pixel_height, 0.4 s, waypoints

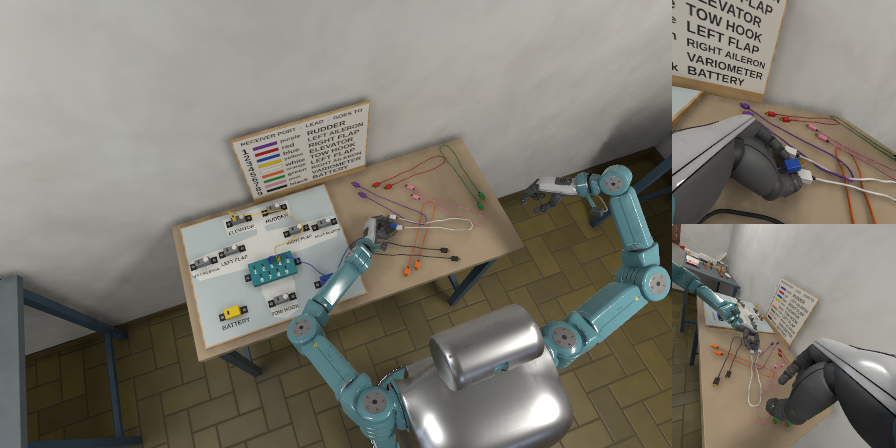R 554 1114 586, -28 95 -13, -84 -17 51, 14, tips 15 26 124, 15 68 125, 7 44 74. L 169 1342 628, 80 52 31, 36 0 -93, 15, tips 15 -26 124, 15 -68 125, 7 -44 74. Base. Camera 1356, -2 90 43, 100 2 0

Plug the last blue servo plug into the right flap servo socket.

R530204243500501500501t500500501i500501500m500500500 L391226012500500500496t500496500i500505500m500500500 B500500500
